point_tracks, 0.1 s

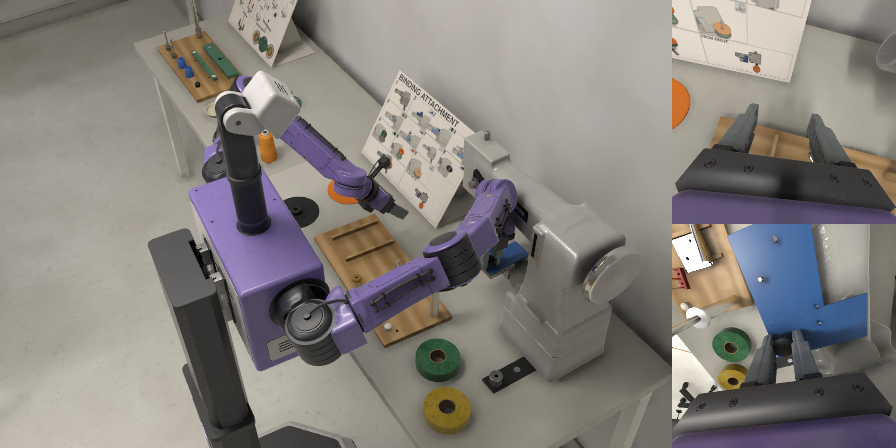R 373 87 1900, 6 71 70, 92 -30 23, 24. L 161 -50 2141, 60 29 74, 51 57 -64, 66. Base. Camera 1627, -6 -71 -70
0: (492.2, 223.7, 1.816)
1: (480.2, 261.7, 1.895)
2: (496.2, 256.0, 1.905)
10: (368.9, 191.0, 2.051)
11: (402.8, 213.8, 2.113)
12: (385.3, 196.2, 2.168)
base: (0.000, 0.000, 0.000)

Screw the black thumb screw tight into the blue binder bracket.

0: (492.6, 223.5, 1.817)
1: (480.3, 264.8, 1.888)
2: (496.9, 252.6, 1.913)
10: (369.1, 191.0, 2.052)
11: (402.9, 213.8, 2.114)
12: (385.4, 196.3, 2.169)
